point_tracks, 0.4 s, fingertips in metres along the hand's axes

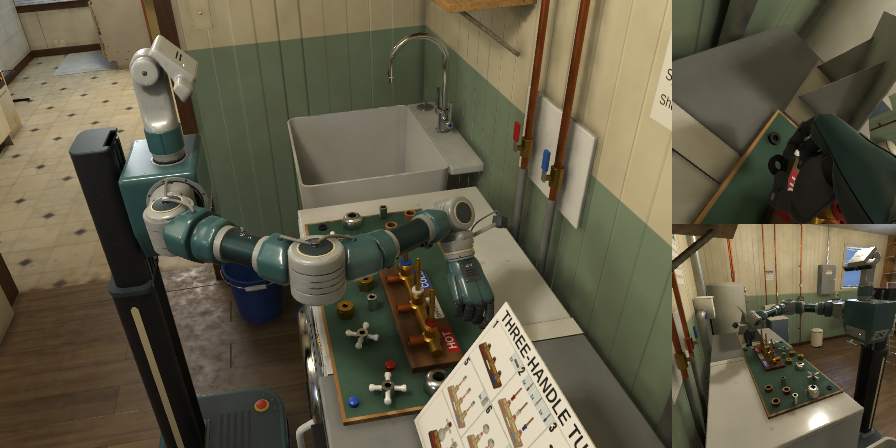R 283 197 1172, 6 83 55, 27 52 -81, 9, tips 17 30 107, 18 62 108, 6 45 64, -10 42 57, -21 41 52. Base. Camera 903, -6 -83 -55
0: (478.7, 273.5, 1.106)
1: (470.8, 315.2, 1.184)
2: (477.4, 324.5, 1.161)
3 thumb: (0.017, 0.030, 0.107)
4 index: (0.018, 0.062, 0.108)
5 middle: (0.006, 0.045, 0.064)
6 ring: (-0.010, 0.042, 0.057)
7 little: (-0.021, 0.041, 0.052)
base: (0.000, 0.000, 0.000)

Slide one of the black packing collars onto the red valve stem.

0: (459.2, 238.5, 1.051)
1: (451.9, 286.2, 1.125)
2: (458.2, 292.0, 1.110)
3 thumb: (0.018, 0.033, 0.105)
4 index: (0.019, 0.057, 0.106)
6 ring: (-0.010, 0.043, 0.057)
